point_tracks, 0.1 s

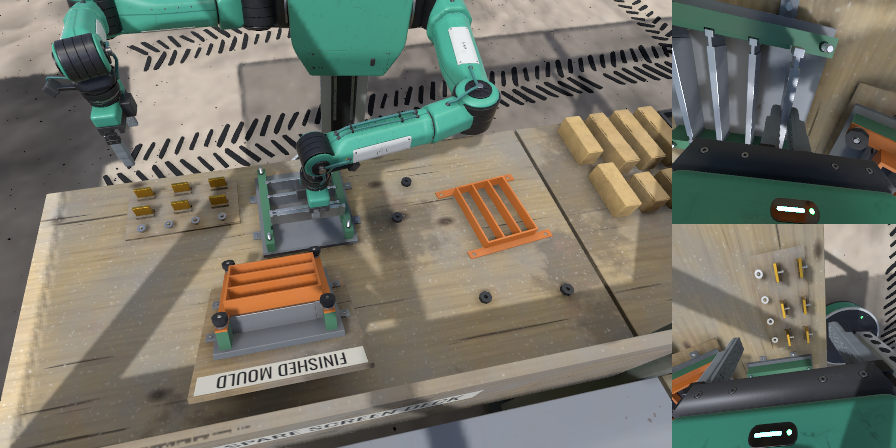R -455 -184 911, -2 54 84, -19 -83 52, 110. L -52 -32 1033, -5 54 84, 20 83 -53, 10. Base. Camera 953, 1 -54 -84
0: (104.3, 96.2, 0.810)
1: (127.0, 161.6, 0.877)
2: (131.0, 118.9, 0.945)
10: (314.6, 179.8, 0.933)
11: (315.3, 214.9, 1.026)
12: (313.3, 205.3, 1.041)
base: (0.000, 0.000, 0.000)

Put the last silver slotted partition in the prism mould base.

0: (104.4, 96.1, 0.810)
1: (127.1, 161.5, 0.877)
2: (131.1, 118.8, 0.945)
10: (313.6, 179.5, 0.932)
11: (313.8, 213.2, 1.027)
12: (312.4, 206.7, 1.038)
